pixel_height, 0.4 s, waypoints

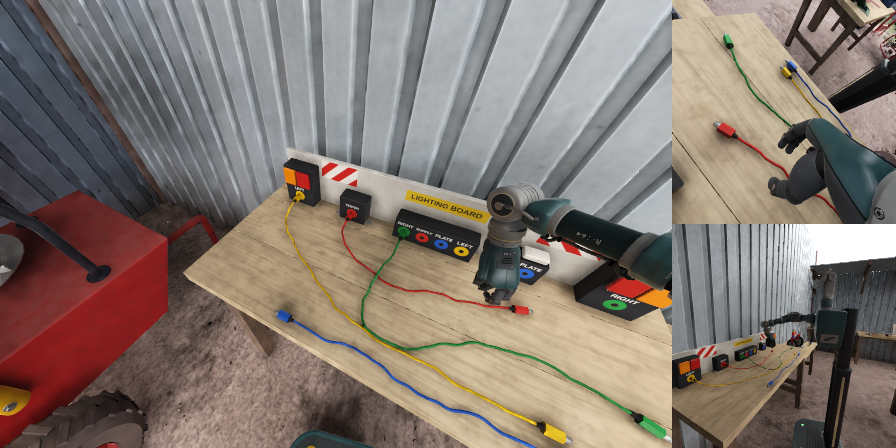R 373 518 310, 13 95 27, -13 29 -95, 44, tips 15 17 124, 24 76 125, 6 76 125, -10 40 66, -22 39 59. Base. Camera 623, 0 71 70, 100 0 0

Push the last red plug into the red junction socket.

R518295068488527500500t500500500i500500500m500500500l500500499 B500500500
